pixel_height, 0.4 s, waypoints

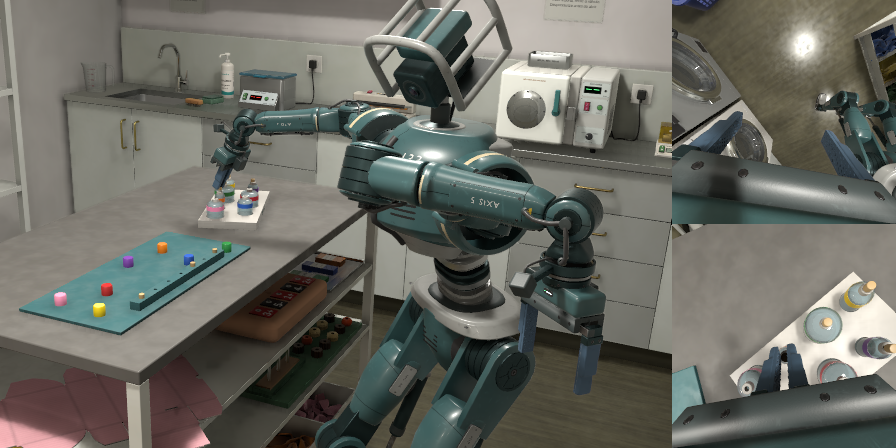R -307 612 2142, -39 90 22, 50 0 87, 10. L 312 503 943, 0 100 0, -39 0 92, 110. Base. Camera 706, 1 32 95, 100 -4 0

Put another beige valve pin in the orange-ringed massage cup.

R218184090500500500490 B500500500
